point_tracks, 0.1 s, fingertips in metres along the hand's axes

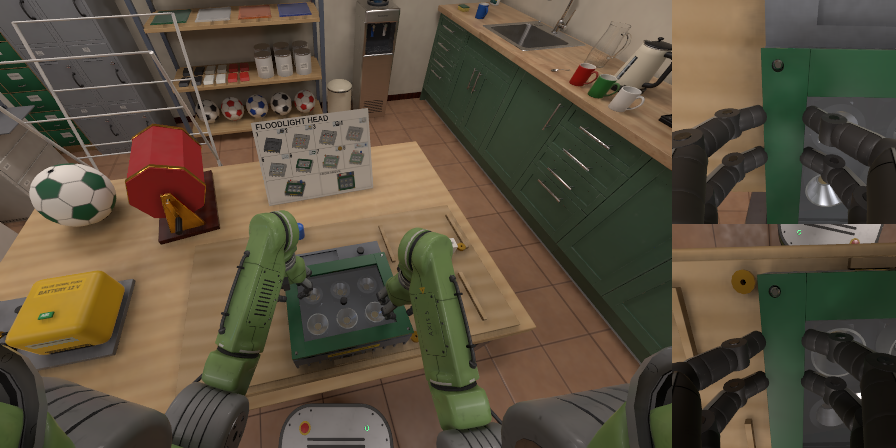R 157 207 681, 0 62 78, -98 16 -13, 25, tips 18 -20 145, 18 21 145, -18 21 145, -18 -20 145. L -116 172 708, 0 62 79, 98 -15 12, 25, tips 19 20 145, 18 -21 145, -18 -20 145, -18 21 145. Base. Head 0 52. Camera 784, 0 -62 -79
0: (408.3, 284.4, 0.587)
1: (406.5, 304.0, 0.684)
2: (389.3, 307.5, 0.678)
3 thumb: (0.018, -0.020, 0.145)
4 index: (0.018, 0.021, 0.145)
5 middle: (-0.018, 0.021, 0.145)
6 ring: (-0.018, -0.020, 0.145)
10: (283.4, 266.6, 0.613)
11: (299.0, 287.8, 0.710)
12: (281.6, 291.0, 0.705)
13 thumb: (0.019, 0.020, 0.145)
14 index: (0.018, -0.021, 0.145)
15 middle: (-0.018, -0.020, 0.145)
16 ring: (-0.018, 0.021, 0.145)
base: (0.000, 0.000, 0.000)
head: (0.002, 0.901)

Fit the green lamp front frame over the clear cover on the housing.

0: (407.5, 286.0, 0.593)
1: (403.2, 305.7, 0.689)
2: (391.7, 308.0, 0.685)
3 thumb: (0.019, 0.007, 0.132)
4 index: (0.017, -0.018, 0.124)
5 middle: (-0.019, -0.018, 0.124)
6 ring: (-0.019, 0.019, 0.122)
10: (284.0, 268.3, 0.619)
11: (296.5, 289.6, 0.715)
12: (284.9, 291.7, 0.712)
13 thumb: (0.019, -0.007, 0.131)
14 index: (0.018, 0.019, 0.123)
15 middle: (-0.018, 0.019, 0.123)
16 ring: (-0.018, -0.017, 0.126)
